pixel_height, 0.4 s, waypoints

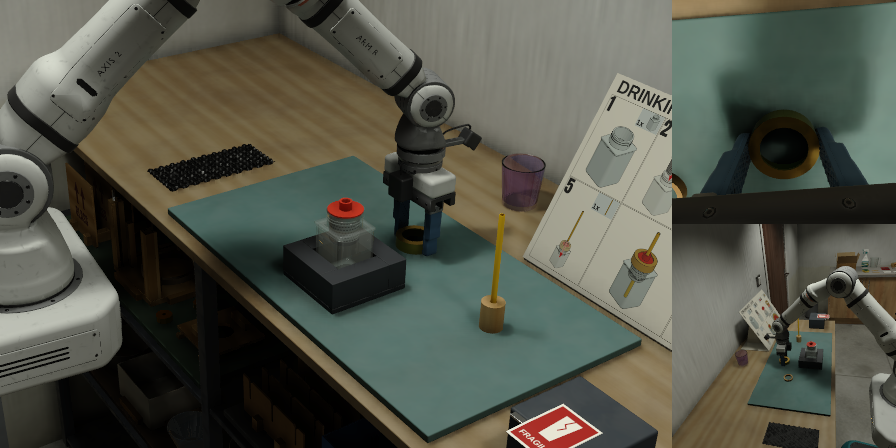R 133 827 1449, 0 100 0, 58 0 -82, 57. Camera 853, 1 49 87, 100 -2 0

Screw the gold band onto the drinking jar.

R408201092500500500490
